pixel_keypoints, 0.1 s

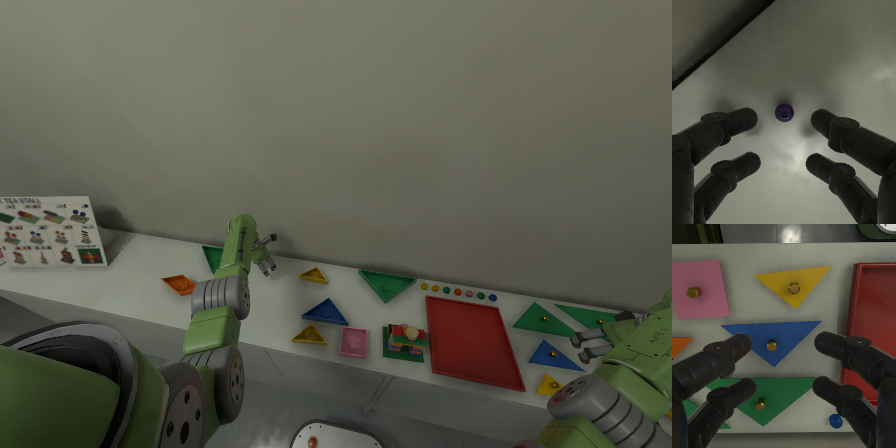R 659 331 578, 0 71 70, -98 -12 12, 43, tips 19 -30 147, 18 29 146, -18 29 146, -18 -29 146. L -283 173 933, 11 65 75, 64 54 -55, 36, tips 19 26 146, 18 -27 146, -18 -25 146, -18 25 147. Base. Camera 816, 0 -72 -70

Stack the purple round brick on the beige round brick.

R800667500772697499741689501t500500500i500500500m500500500r500500500 L421539505434568509428558501t500496500i500504500m500504500r500497500 B500500500
